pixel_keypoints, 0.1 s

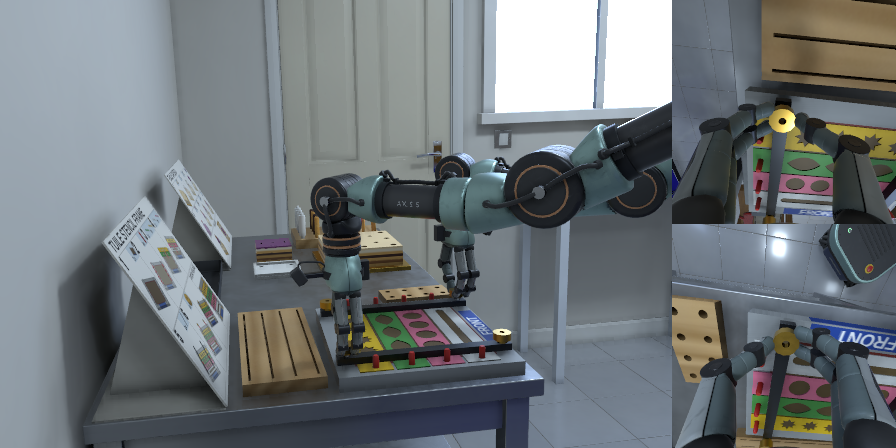R 241 128 1295, 4 98 19, 34 17 -92, 20, tips 0 -18 145, 12 19 146, -12 18 146. L 14 189 1034, 3 98 19, -20 -18 96, 21, tips 0 19 144, 12 -18 146, -12 -19 146. Base. Camera 450, -3 -98 -20

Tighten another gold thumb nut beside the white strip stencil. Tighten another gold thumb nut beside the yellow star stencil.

R618505500618591495618595505t500521490i500484494m500484494 L507566499511669492507678507t500475488i500520492m500520492 B500500500
